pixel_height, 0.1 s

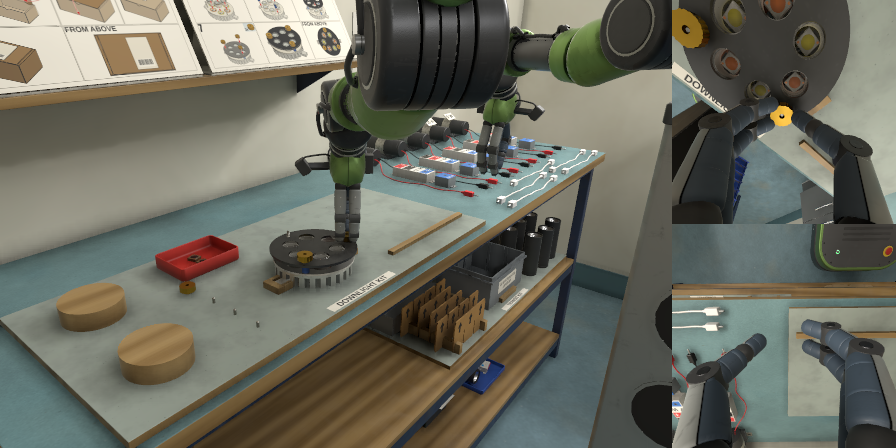R 327 293 1047, 0 100 -1, -59 0 -81, 36, tips 0 -27 146, 12 26 147, -12 26 147. L 19 348 827, 0 100 -2, -1 2 100, 15, tips 0 16 144, 12 -15 146, -12 -16 146. Base. Camera 425, 0 38 93, 100 0 0

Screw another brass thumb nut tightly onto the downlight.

R493163132500500500501t500499500i500500500m500500500 L346229077500548500485t500474486i500523489m500524490 B500500500
